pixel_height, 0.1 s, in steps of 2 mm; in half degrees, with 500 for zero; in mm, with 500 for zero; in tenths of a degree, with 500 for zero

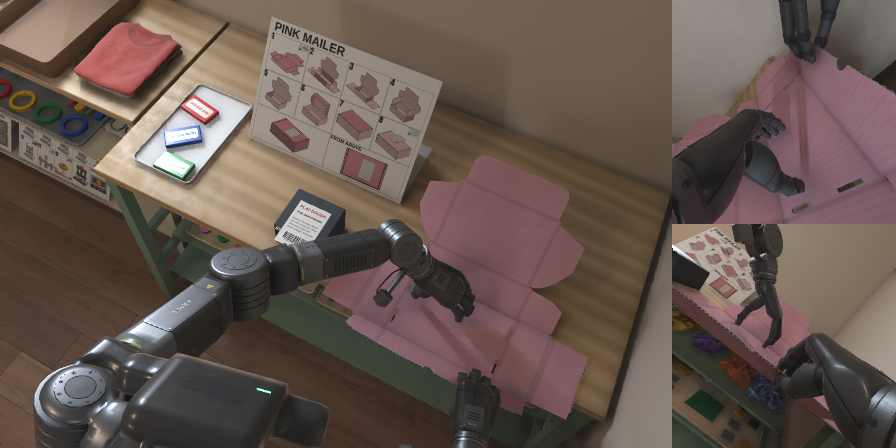R 257 1142 367, 16 79 59, 21 -62 76, 0, tips 16 40 124, 22 54 125, 4 52 124, -13 49 121, -28 51 109. L 225 1155 539, 8 99 15, -88 -1 48, 83, tips 15 2 124, 21 -96 125, 4 -96 125, -12 -97 122, -27 -97 106. Base. Camera 1924, 1 84 54, 100 -1 0

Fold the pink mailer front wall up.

R463384391500500500500t500521491i498487494m500496498r501498499l500500500 L440306378501497501501t500500500i499501500m500501500r500500500l500500501 B500500500
